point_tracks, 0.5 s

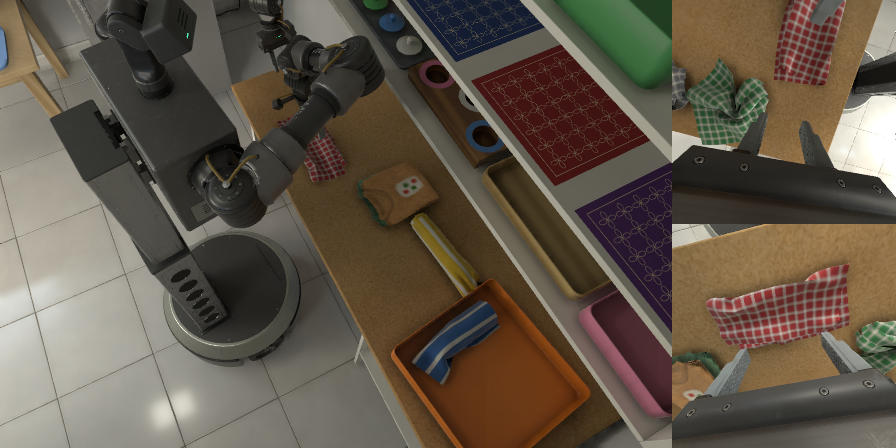R -69 -306 1504, 10 37 92, -49 -79 37, 99. L -162 -497 1554, 16 61 77, -86 47 -20, 45. Base. Camera 2175, 2 -44 -90
0: (306.1, 97.3, 1.393)
1: (321.5, 135.8, 1.481)
2: (303.1, 107.6, 1.526)
10: (273.2, 28.0, 1.461)
11: (273.7, 67.6, 1.547)
12: (292.0, 59.1, 1.560)
base: (0.000, 0.000, 0.000)

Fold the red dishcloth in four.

0: (304.8, 110.3, 1.432)
1: (316.6, 148.6, 1.519)
2: (301.0, 119.7, 1.564)
10: (273.2, 28.1, 1.461)
11: (273.7, 67.6, 1.547)
12: (292.1, 59.2, 1.560)
